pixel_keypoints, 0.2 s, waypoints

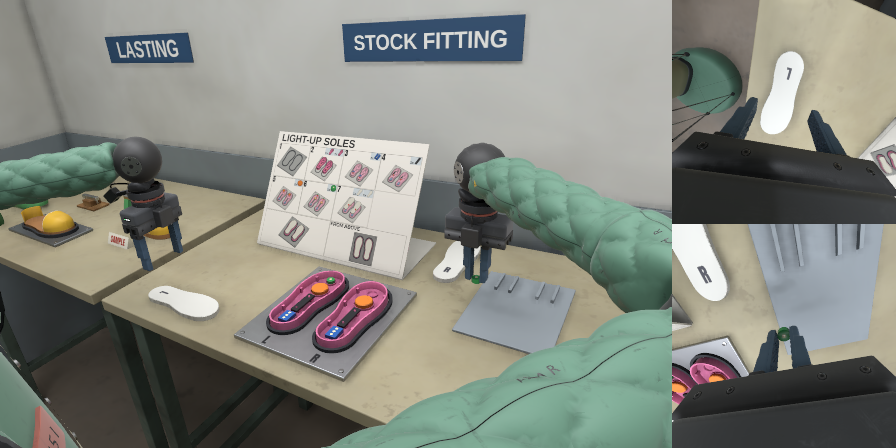R 265 94 922, 9 90 42, 82 17 -55, 17. L -362 66 1021, 8 90 42, 50 -40 77, 71. Base. Camera 574, -8 -90 -42

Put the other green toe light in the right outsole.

R603484519595566517610572520 L313466501 B500500500
